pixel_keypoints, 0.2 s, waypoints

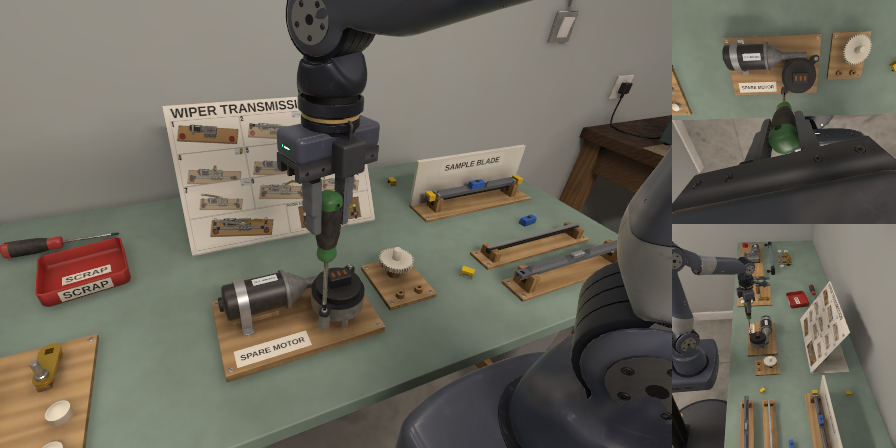R -11 -7 473, -4 84 55, 79 -31 52, 32. Base. Camera 1359, 4 -83 -56

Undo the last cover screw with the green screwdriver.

R493352501477498506505483496
